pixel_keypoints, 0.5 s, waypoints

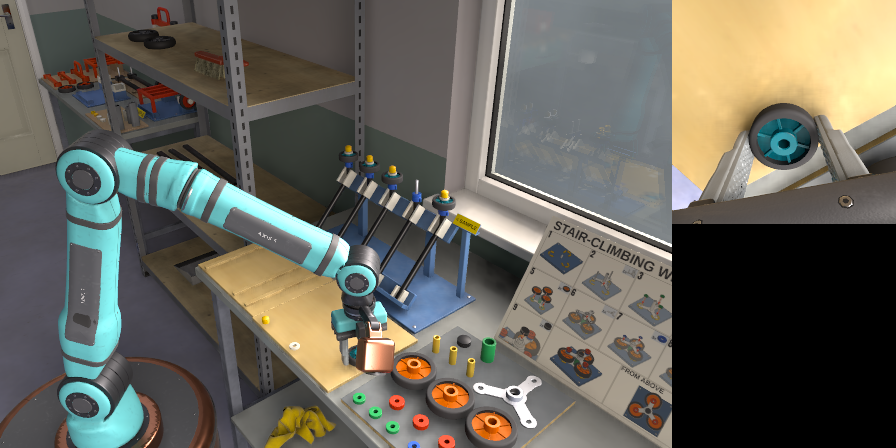R 51 289 1320, 3 87 49, 96 -16 24, 55. Base. Camera 924, -2 -87 -49

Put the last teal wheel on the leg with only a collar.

R524613492509683493537674491 B500500500
